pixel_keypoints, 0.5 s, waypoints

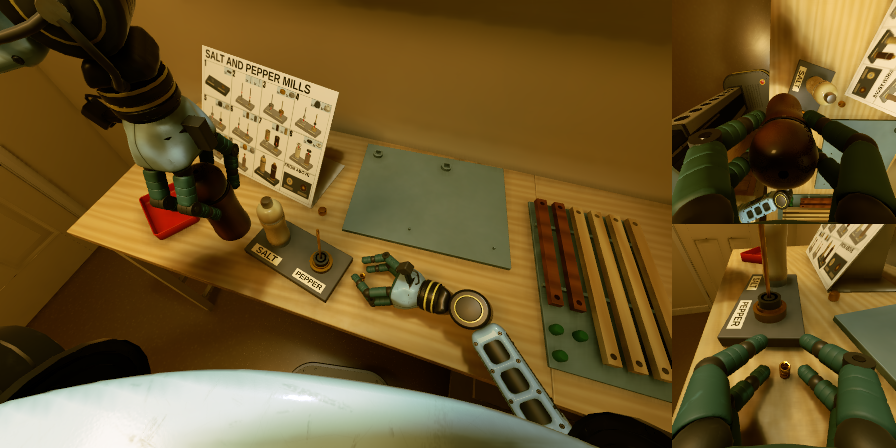R 65 113 601, -79 -18 59, 51 -73 46, 30, tips 19 -23 131, 19 23 131, -19 23 131, -19 -23 131. L -171 -41 365, 3 53 84, 26 -82 51, 35, tips 19 26 131, 19 -26 131, -19 -26 130, -19 27 130. Base. Camera 607, 0 -54 -84

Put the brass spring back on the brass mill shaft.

R574599517520585519529563512t500506500i500494500m500494500r500506500 L323340497382438488368471509t499491498i501515496m501520493r501480494 B500500500
